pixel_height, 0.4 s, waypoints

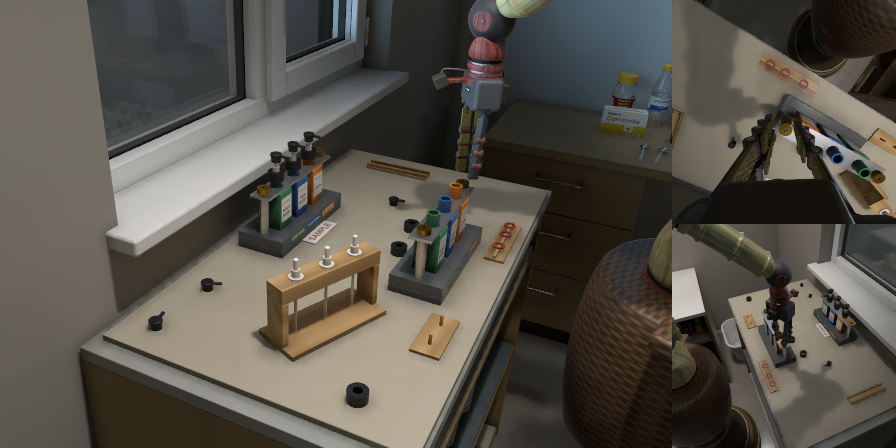R 281 476 1168, 0 100 0, 9 0 -100, 31. Base. Camera 655, 2 47 88, 100 -3 0

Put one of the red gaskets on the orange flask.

R501179137500423500509 B500500500
